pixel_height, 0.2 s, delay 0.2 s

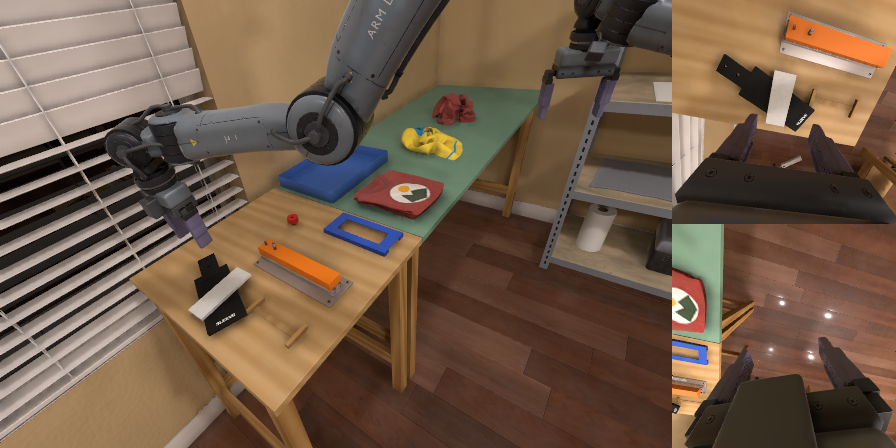R 471 278 711, 0 100 0, 97 0 -24, 94. L -348 378 536, 9 100 3, 81 -5 -58, 72. Base. Camera 575, -7 58 81, 99 12 0

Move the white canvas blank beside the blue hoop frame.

R569110297500500500500 L190234199500503500500 B500500500
